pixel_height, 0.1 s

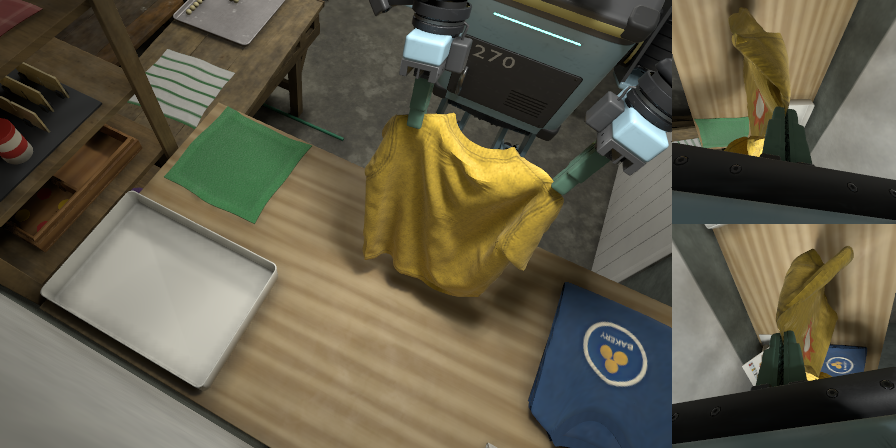R 136 477 422, -5 92 -38, 43 36 83, 2. L 321 474 316, -38 91 -19, -44 -35 -82, 2. Base. Camera 991, 4 89 46, 100 -4 0

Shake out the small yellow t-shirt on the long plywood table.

R412119507509500495501 L563185511509500495498
